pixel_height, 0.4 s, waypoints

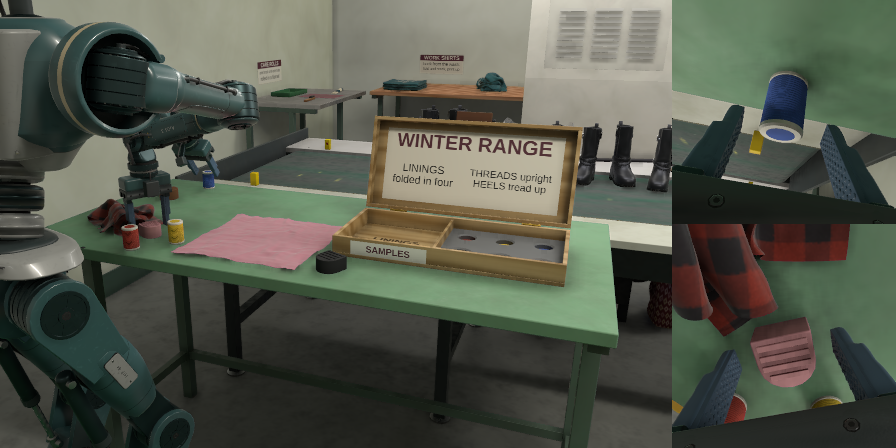R -451 463 1412, 1 100 1, 77 -1 64, 74. L -402 437 1850, 23 81 54, -93 1 37, 64. Base. Camera 493, 0 31 95, 100 0 0

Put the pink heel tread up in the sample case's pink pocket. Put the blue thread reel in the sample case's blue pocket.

R149225023500500500457 L207175039500500500460 B500500500
